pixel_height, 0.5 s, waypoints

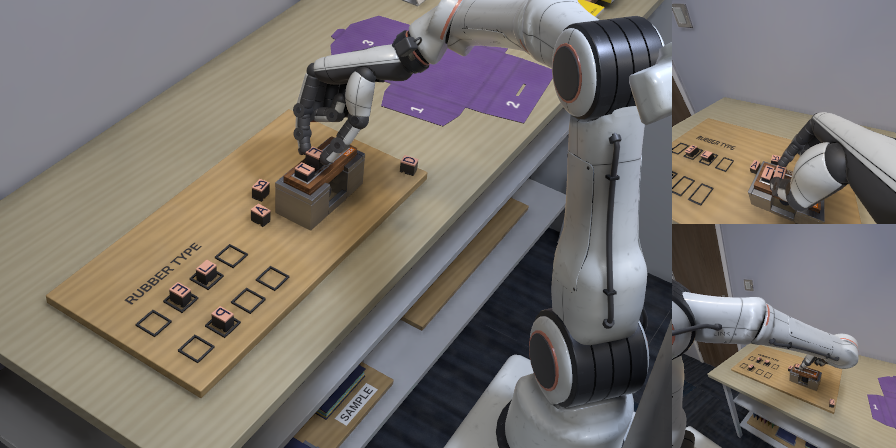R 14 978 1259, -31 86 -40, -82 -2 58, 9, tips 22 45 176, 22 85 178, 9 64 89, -14 60 80, -31 59 73. Base. Camera 1106, 3 67 74, 100 -4 0

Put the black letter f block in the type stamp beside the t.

R312153119503502500491t502518494i503482494m500500500r500500500l501500500 B500500500
